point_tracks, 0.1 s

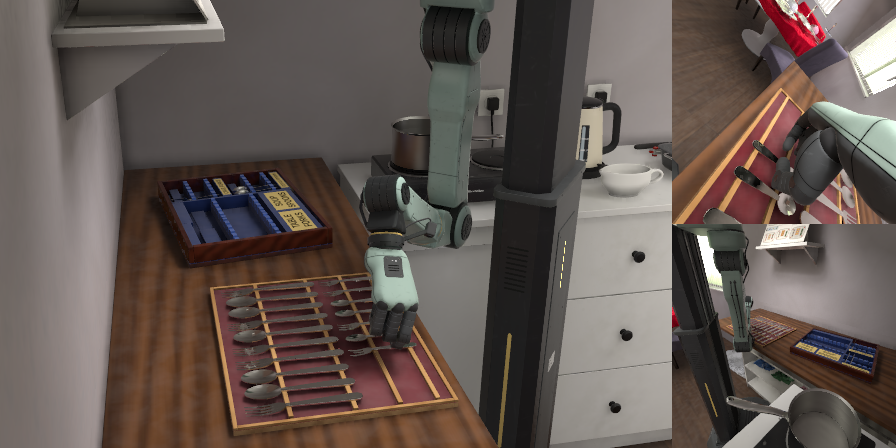R 94 209 1503, -18 90 41, 21 44 -87, 5, tips 22 39 129, 24 74 131, 8 52 89, -13 49 79. Base. Camera 813, 0 -92 -39
0: (401.3, 281.1, 1.454)
1: (385.6, 335.0, 1.514)
2: (389.2, 342.7, 1.492)
3: (0.022, 0.039, 0.129)
4: (0.024, 0.074, 0.131)
5: (0.008, 0.052, 0.089)
6: (-0.013, 0.049, 0.079)
base: (0.000, 0.000, 0.000)

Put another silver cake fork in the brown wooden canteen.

0: (401.0, 282.6, 1.455)
1: (385.1, 336.5, 1.515)
2: (388.6, 344.2, 1.493)
3: (0.022, 0.040, 0.129)
4: (0.024, 0.073, 0.131)
